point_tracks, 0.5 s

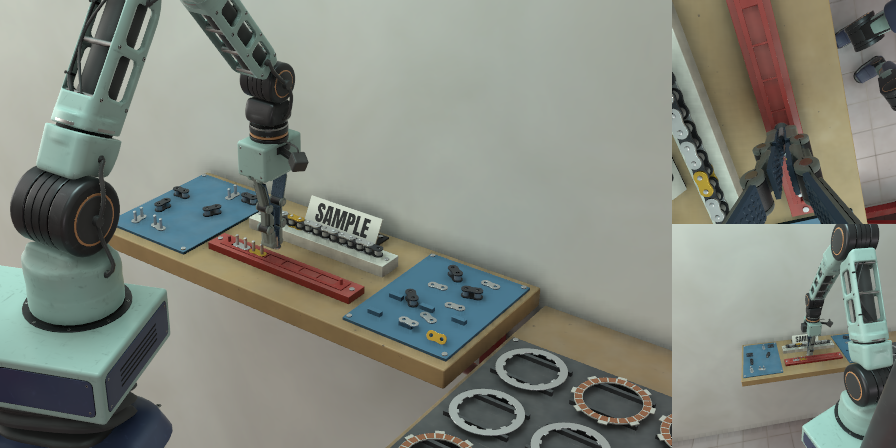R -109 18 1907, 0 88 47, -60 38 -71, 5. Base. Camera 1846, 0 -89 -47
0: (269.2, 169.7, 1.851)
1: (275.7, 230.7, 1.916)
2: (266.3, 236.3, 1.898)
base: (0.000, 0.000, 0.000)

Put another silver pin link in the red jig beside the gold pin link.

0: (270.8, 181.4, 1.858)
1: (277.7, 241.9, 1.923)
2: (268.1, 247.7, 1.905)
